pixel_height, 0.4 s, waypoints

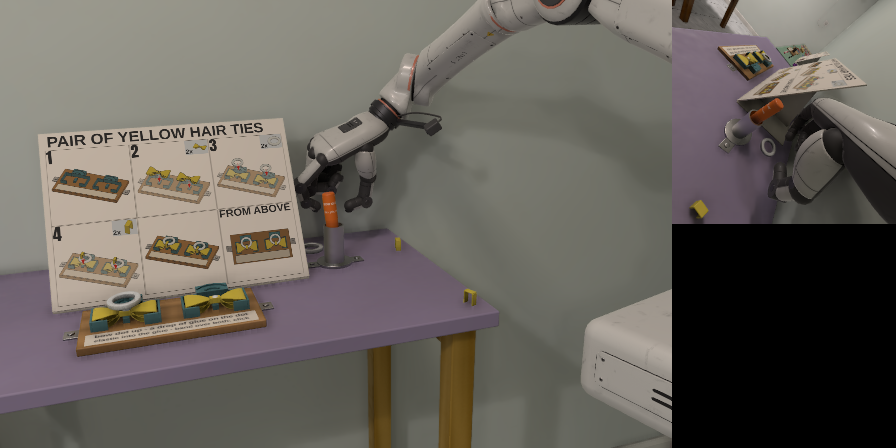R -18 323 1145, -19 97 13, -92 -14 -37, 28, tips 23 32 155, 24 101 156, 8 62 105, -14 57 93, -30 55 85. Base. Camera 393, -1 29 96, 100 3 0

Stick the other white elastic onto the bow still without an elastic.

R315235026505489489501t500500500i499500501m500500500r500501500l500500500 B500500500
